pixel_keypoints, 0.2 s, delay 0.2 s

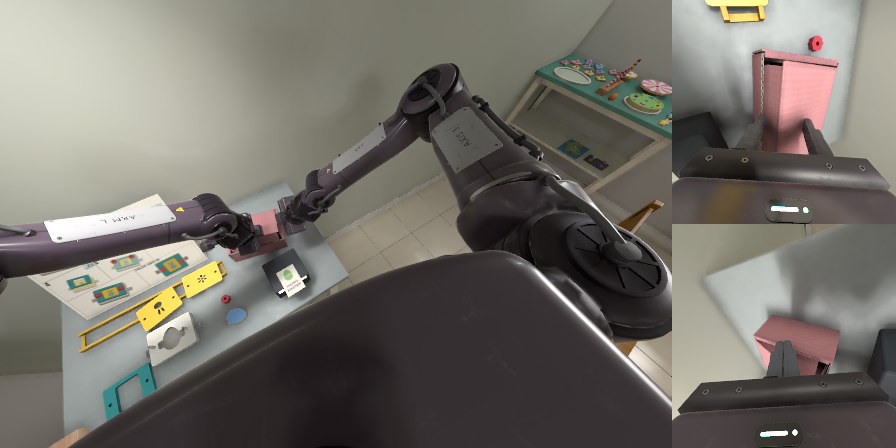R -184 -10 762, -51 16 84, 28 96 -1, 0. L -264 41 715, -14 12 98, -29 -95 7, 54. Base. Camera 728, 0 -51 -86

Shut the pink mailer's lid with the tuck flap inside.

R458486507445490507447502506 L409525493416513494422542495 B500500500
